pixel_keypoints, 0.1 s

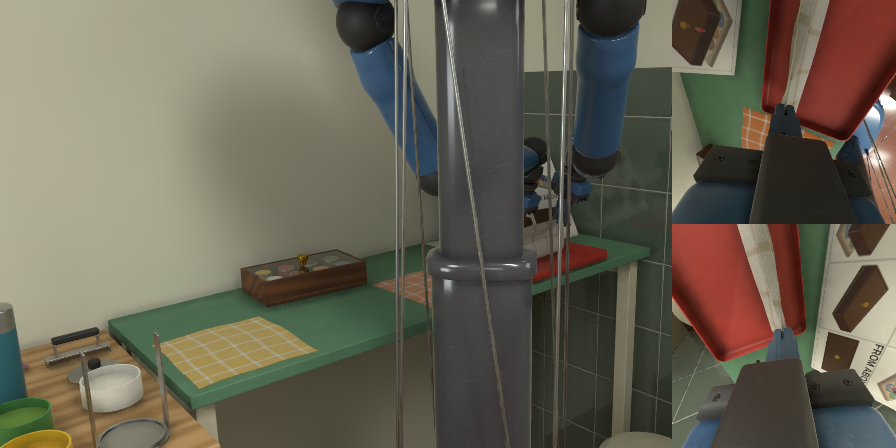R 611 -16 1863, -13 86 49, -55 -47 69, 2. L 443 19 1753, -14 86 49, 55 48 -69, 2. Base. Camera 537, -6 -97 -22

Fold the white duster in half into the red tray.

R737437496726497499722494496 L686454496674517499670514496 B500500500
